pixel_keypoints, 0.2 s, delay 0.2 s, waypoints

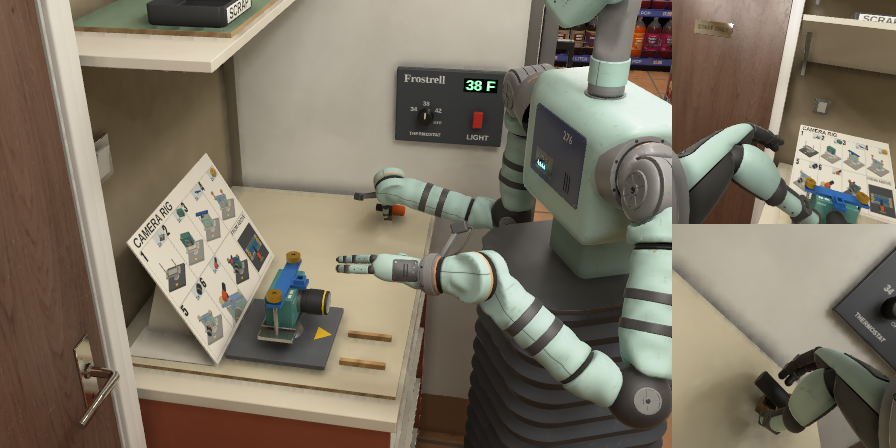R 136 -44 1986, -1 67 74, 20 -72 66, 44, tips 13 11 104, 18 68 105, 4 68 105. L 54 66 1258, -42 2 91, 91 5 42, 81, tips 13 10 103, 18 -89 104, 3 -89 105. Base. Camera 952, -1 -88 -48

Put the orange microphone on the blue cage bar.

R553425500548484502551463498t500505500i500493500m500493500 L567561500 B500500500
